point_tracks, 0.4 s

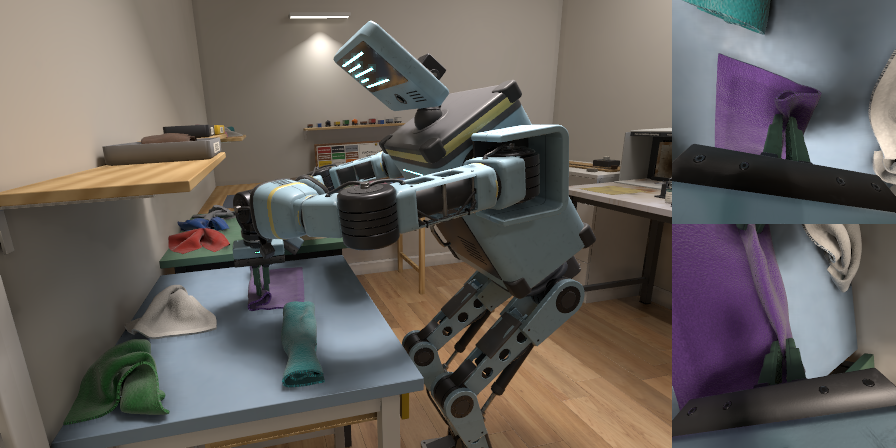R -202 115 1064, -53 84 -12, -78 -54 -30, 8. L -173 153 921, 2 94 35, -98 9 -18, 7. Base. Camera 1162, -5 -97 -25
0: (285.2, 228.4, 1.078)
1: (265.3, 267.9, 1.068)
2: (256.7, 262.7, 1.059)
10: (257.2, 241.2, 0.879)
11: (256.1, 288.7, 0.918)
12: (267.6, 287.4, 0.923)
base: (0.000, 0.000, 0.000)

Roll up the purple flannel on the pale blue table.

0: (272.3, 223.0, 1.068)
1: (256.4, 264.6, 1.061)
2: (247.5, 260.5, 1.053)
10: (249.4, 235.7, 0.873)
11: (245.5, 283.7, 0.911)
12: (256.8, 283.1, 0.916)
